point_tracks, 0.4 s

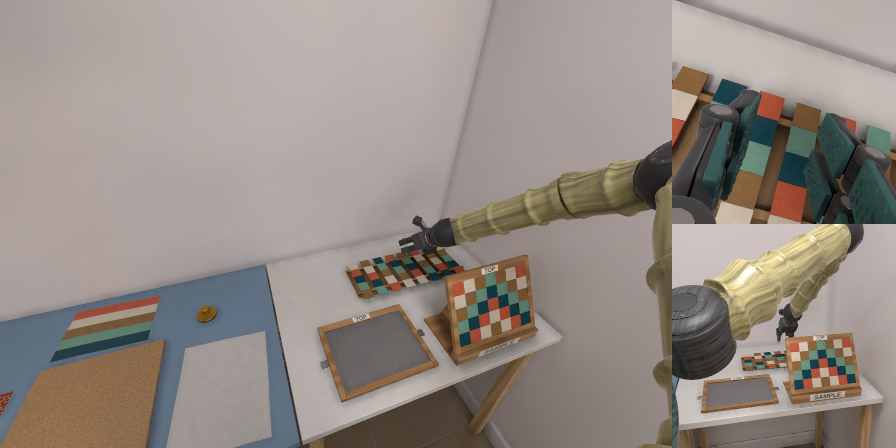R 276 77 1048, -24 23 94, 94 -19 28, 45. Base. Camera 803, 0 -83 -56
0: (426.8, 238.2, 0.934)
1: (401.6, 245.6, 1.039)
2: (416.7, 242.0, 1.057)
base: (0.000, 0.000, 0.000)

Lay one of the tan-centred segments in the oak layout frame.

0: (437.6, 241.1, 1.001)
1: (414.7, 251.6, 1.103)
2: (429.0, 248.2, 1.120)
